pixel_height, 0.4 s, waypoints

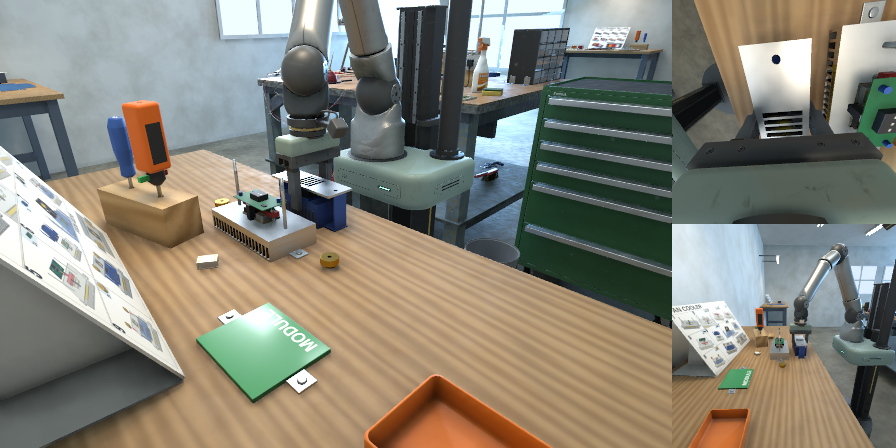R -52 283 723, 0 100 0, -74 0 -68, 58. Base. Camera 321, -1 42 91, 100 2 0

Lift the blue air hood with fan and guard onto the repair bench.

R310197038499500500518
